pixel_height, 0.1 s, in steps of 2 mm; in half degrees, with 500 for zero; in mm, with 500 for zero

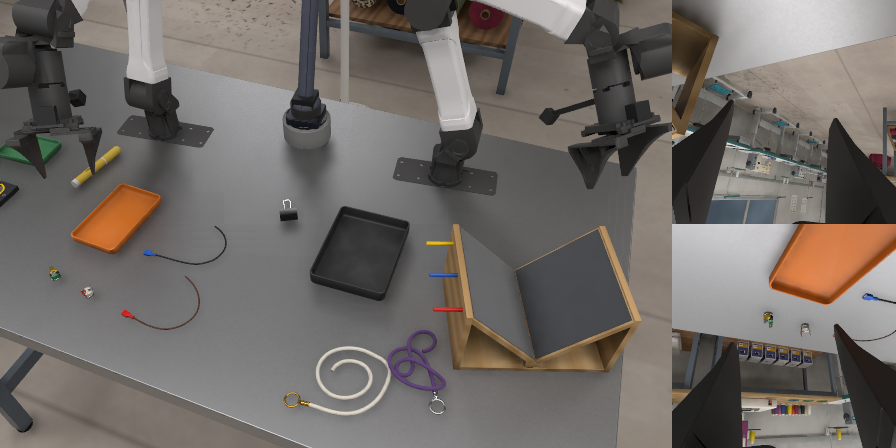R -464 676 769, 4 86 -51, 97 8 22, 75. L 443 671 739, 25 77 -58, 89 5 45, 75. Camera 1645, -1 73 69, 100 1 0

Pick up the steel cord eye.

hold
